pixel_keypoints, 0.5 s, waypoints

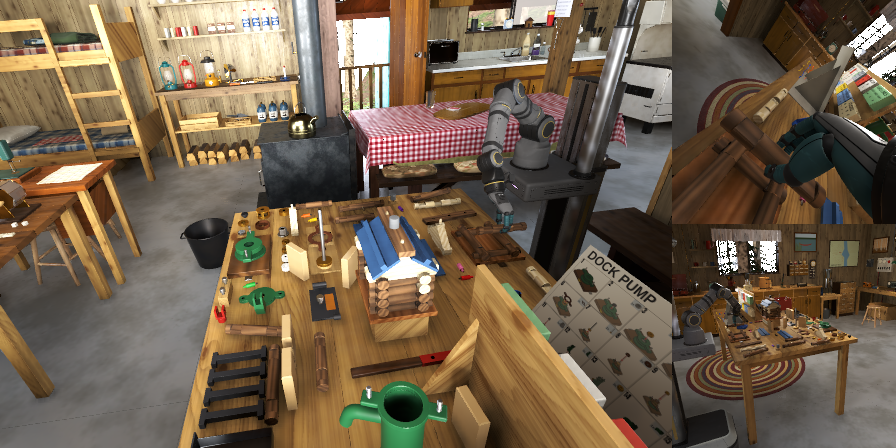R 537 11 1199, 9 87 49, 11 48 -87, 22, tips 13 20 105, 17 54 106, 3 55 105. Base. Camera 1545, -6 -87 -49

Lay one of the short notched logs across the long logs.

R666470508660516502664522512t502518495i499486495m500496499 B500500500
